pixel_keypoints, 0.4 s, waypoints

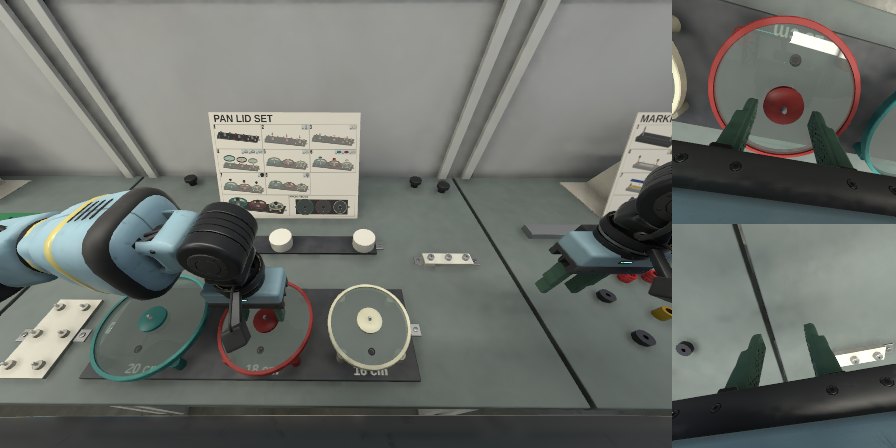R 405 111 406, 0 70 72, -100 0 1, 44. L -135 165 413, 0 70 72, -100 0 0, 57. Base. Head 0 46. Camera 495, 0 -70 -72

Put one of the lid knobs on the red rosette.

R782527498739591500704589498 L403573461403626470445626469 B500500500
